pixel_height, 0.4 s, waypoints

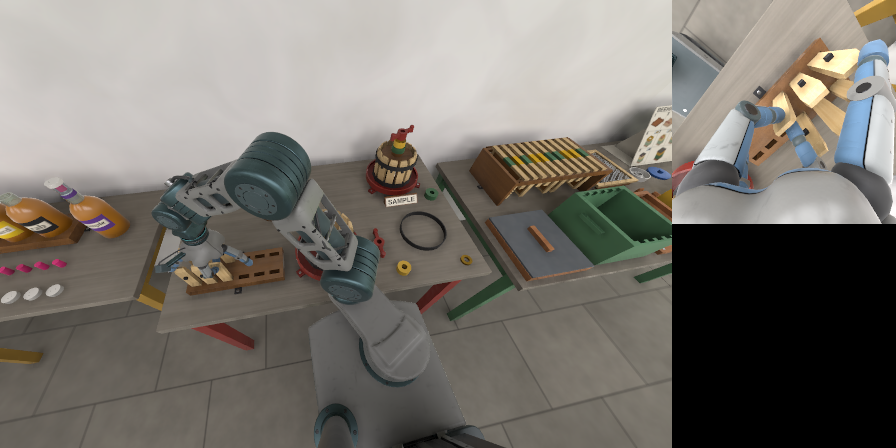R -368 627 300, -13 99 -2, -17 -1 99, 6, tips 0 -11 156, 114 0 146, 0 14 157, -97 0 156. Base. Head -12 54. Camera 761, 0 81 59, 100 0 0

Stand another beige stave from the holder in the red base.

R213263145500500499494t500513492i494500504m500478487r500500500 B500500500
